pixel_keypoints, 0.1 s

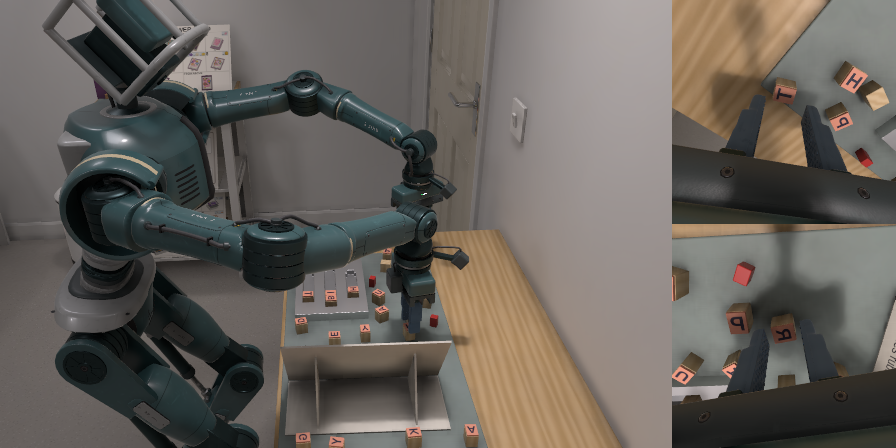R 140 180 1130, 2 88 48, 22 46 -86, 31. L 183 18 1382, 3 88 48, -87 26 -42, 36. Base. Camera 751, -3 -88 -48

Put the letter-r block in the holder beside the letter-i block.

R575570506569637506577662506 L580440500 B500500500
